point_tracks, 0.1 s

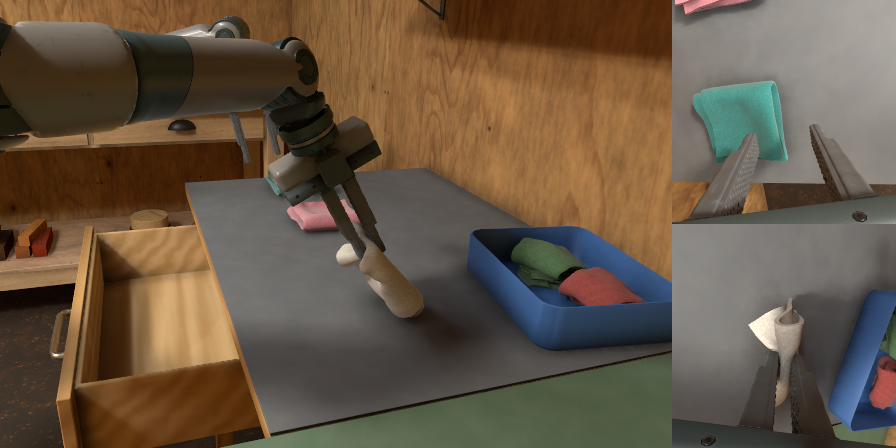R 44 32 777, 42 78 46, 85 -52 11, 13. L -167 -160 1294, 20 89 42, -93 31 -22, 57. Base. Camera 1203, 3 -94 -35
0: (330.5, 173.3, 0.722)
1: (357.5, 252.9, 0.775)
2: (378.2, 240.2, 0.779)
10: (246.7, 99.9, 1.244)
11: (244.3, 156.8, 1.285)
12: (276.9, 147.2, 1.302)
base: (0.000, 0.000, 0.000)

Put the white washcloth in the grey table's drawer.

0: (313.1, 166.9, 0.726)
1: (343.0, 247.3, 0.775)
2: (362.3, 236.6, 0.776)
10: (246.7, 99.9, 1.244)
11: (244.3, 156.8, 1.286)
12: (276.9, 147.2, 1.302)
